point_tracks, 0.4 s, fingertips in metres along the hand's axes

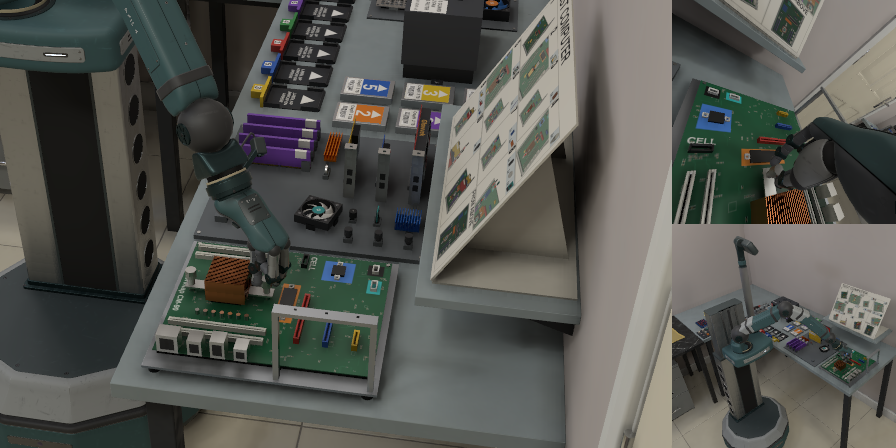R -99 78 1525, -2 80 60, 65 47 -60, 0, tips 5 38 125, 25 54 125, 7 45 70. Base. Camera 1040, 2 -80 -60
0: (264.2, 210.0, 1.453)
1: (261.5, 274.0, 1.531)
2: (269.9, 281.0, 1.519)
3 thumb: (0.005, 0.038, 0.125)
4 index: (0.025, 0.054, 0.125)
5 middle: (0.007, 0.045, 0.070)
base: (0.000, 0.000, 0.000)

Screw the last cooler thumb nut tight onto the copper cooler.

0: (264.3, 209.9, 1.453)
1: (261.5, 273.9, 1.531)
2: (270.0, 280.9, 1.519)
3 thumb: (0.016, 0.044, 0.123)
4 index: (0.022, 0.047, 0.122)
5 middle: (0.007, 0.045, 0.069)
base: (0.000, 0.000, -0.001)
